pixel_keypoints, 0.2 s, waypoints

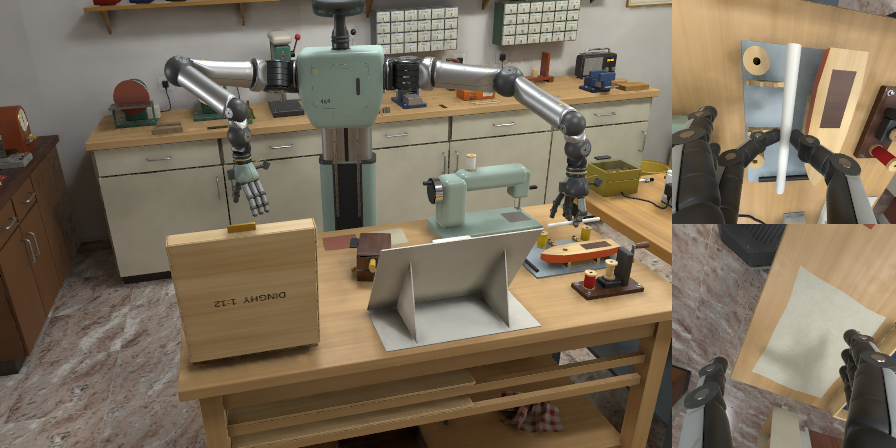R -292 -66 1922, 5 91 41, 66 28 -70, 126, tips 0 -75 145, 23 74 147, 0 74 147, -23 74 147. L 756 -11 1847, 6 95 30, 21 28 -94, 6, tips 0 14 145, 23 -80 144, 0 -10 146, -23 -82 143. Base. Camera 1675, -4 -91 -41

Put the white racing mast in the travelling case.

R407418500400461500424477500i500500500m500500500r500500500 L739421491738477493735476489t500491496i500502501m500513494r500504502 B500500500
